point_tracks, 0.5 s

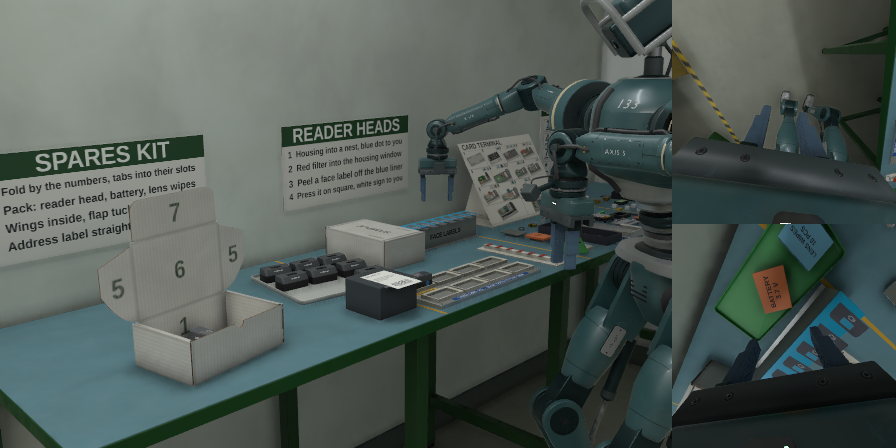R 311 -84 2227, 1 98 22, 100 -2 3, 70. L 418 65 1325, 1 97 22, -20 -22 95, 36. Base. Camera 1346, -2 -97 -22
0: (436.4, 157.3, 2.201)
1: (421.1, 196.2, 2.225)
2: (450.3, 195.7, 2.228)
10: (566.2, 194.3, 1.298)
11: (554.8, 254.5, 1.352)
12: (570.3, 262.6, 1.298)
base: (0.000, 0.000, 0.000)

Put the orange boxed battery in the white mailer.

0: (433.9, 167.4, 2.234)
1: (417.9, 205.7, 2.259)
2: (448.5, 205.1, 2.261)
10: (566.4, 194.1, 1.298)
11: (555.0, 254.3, 1.352)
12: (570.5, 262.4, 1.298)
